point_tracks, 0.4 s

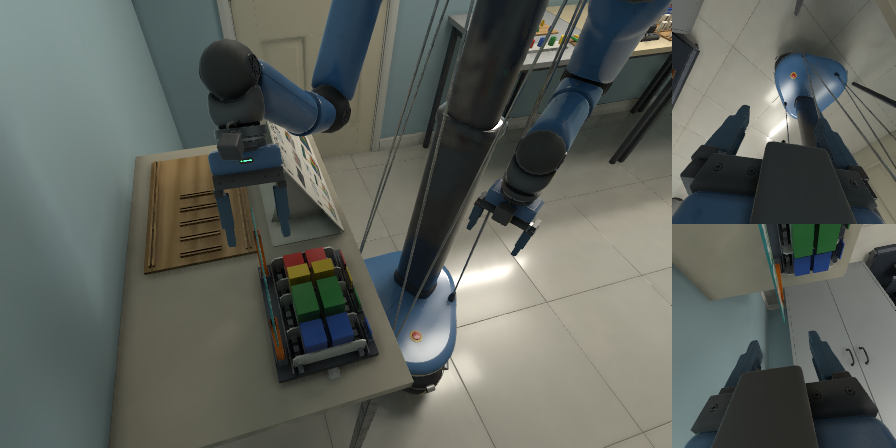R -115 12 547, 11 95 28, 96 -18 23, 68. L 342 24 797, -3 66 75, -74 -52 42, 94. Base. Camera 762, 3 -65 -76
0: (243.0, 149.1, 0.512)
1: (227.2, 236.3, 0.537)
2: (286.9, 225.5, 0.556)
10: (515.4, 194.6, 0.707)
11: (469.8, 220.8, 0.821)
12: (518.5, 248.6, 0.773)
base: (0.000, 0.000, 0.000)

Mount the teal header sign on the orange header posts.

0: (242.2, 145.0, 0.509)
1: (216.9, 235.3, 0.526)
2: (295.3, 221.3, 0.552)
10: (515.4, 194.8, 0.706)
11: (469.8, 220.9, 0.821)
12: (518.5, 248.8, 0.773)
